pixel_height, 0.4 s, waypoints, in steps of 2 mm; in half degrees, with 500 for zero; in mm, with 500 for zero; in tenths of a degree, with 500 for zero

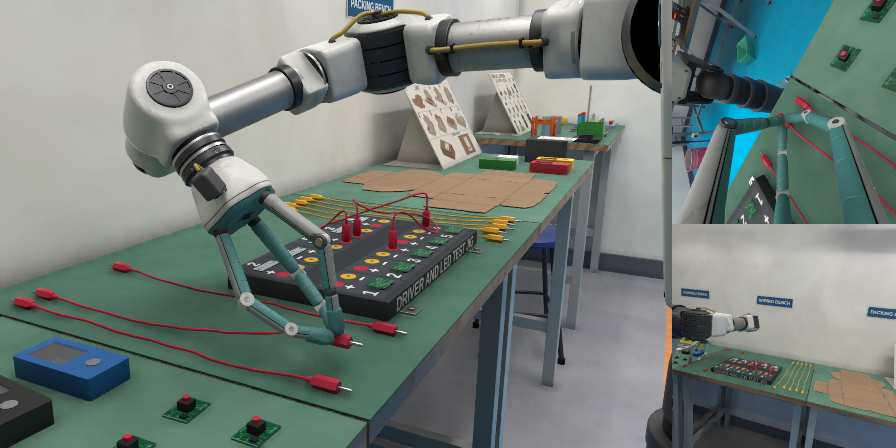R -3 256 579, 61 72 -33, -63 69 34, 3, tips 0 -5 197, 8 2 198, -9 3 198. Base. Camera 1102, 0 25 97, 100 -1 0

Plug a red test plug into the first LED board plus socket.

R330329423500498501497t500503500i487497495m514498495 B500501500
